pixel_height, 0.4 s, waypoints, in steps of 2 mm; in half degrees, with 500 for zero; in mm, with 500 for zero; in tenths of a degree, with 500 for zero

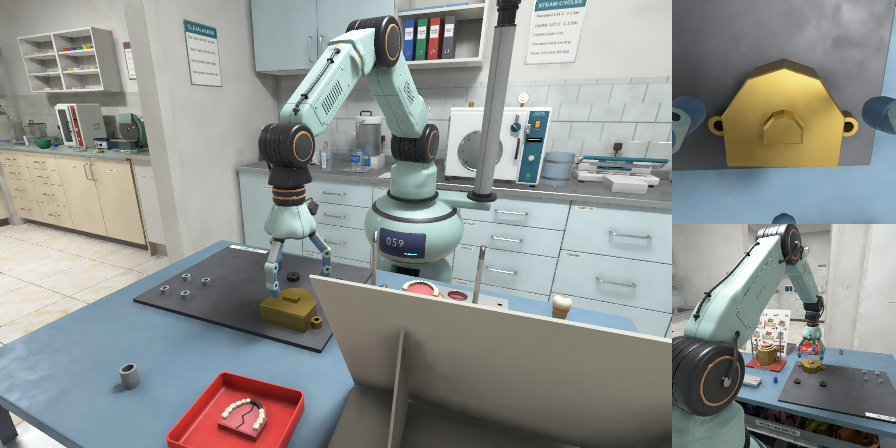R -86 313 597, -1 100 -1, 59 -1 -81, 103, tips 0 -60 146, 52 30 146, -51 30 147. Base. Camera 1262, 0 32 95, 100 0 0

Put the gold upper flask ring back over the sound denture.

R292305441501501500501t500500500i500500500m500500500 B500500500
